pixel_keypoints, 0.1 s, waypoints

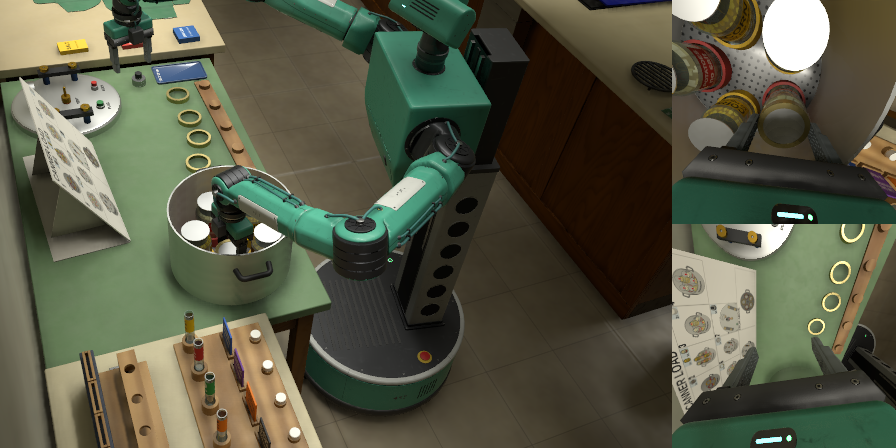R -522 -414 1786, -12 69 72, 73 -43 53, 79. L -249 61 1654, -12 69 71, 60 62 -51, 72. Base. Camera 1392, 12 -69 -71

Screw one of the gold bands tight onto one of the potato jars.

R292195500280267500314249500 L396485501403554502386521500 B500500500
